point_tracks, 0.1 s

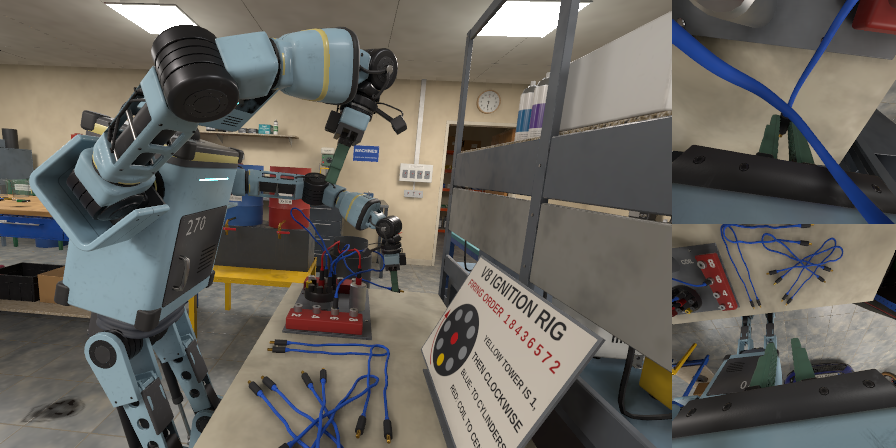R -8 -91 633, -36 92 14, 5 17 -98, 21. L 202 214 1120, 12 98 13, 19 -15 97, 13. Base. Camera 455, 5 -99 -16
0: (353.7, 115.3, 0.616)
1: (330.6, 175.4, 0.653)
2: (331.5, 176.0, 0.612)
10: (390.7, 251.5, 1.104)
11: (394.3, 284.1, 1.136)
12: (394.2, 287.4, 1.104)
base: (0.000, 0.000, 0.000)

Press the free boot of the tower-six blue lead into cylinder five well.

0: (353.7, 115.3, 0.616)
1: (330.6, 175.3, 0.653)
2: (331.5, 175.9, 0.612)
10: (391.8, 249.6, 1.110)
11: (393.8, 282.5, 1.139)
12: (394.7, 284.5, 1.119)
